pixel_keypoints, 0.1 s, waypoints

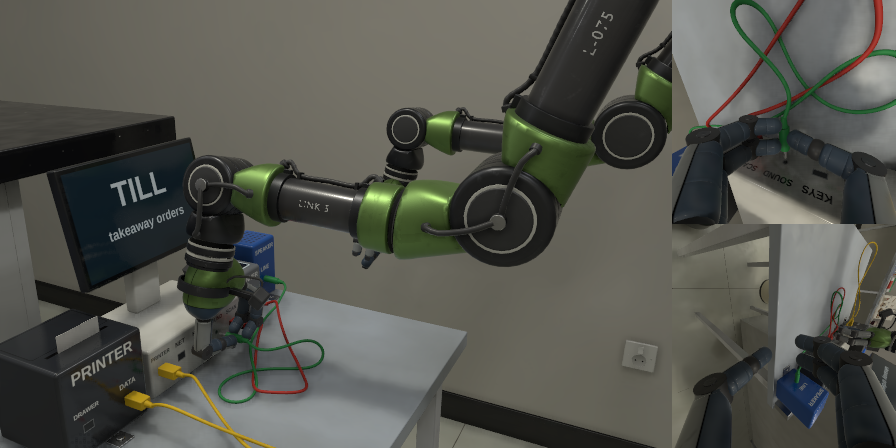R 52 52 1080, -41 84 -36, -17 -46 -87, 25, tips 0 -22 145, 12 20 147, -12 20 147. L -137 163 879, 18 74 65, -53 63 -57, 4, tips 0 11 128, 12 -11 131, -12 -9 130. Base. Camera 461, 0 -95 -31

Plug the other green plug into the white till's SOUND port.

R556458500531553503527535498t500501500i500499500 L371584504392678505401663502t500496498i500504498m500504498 B500500500
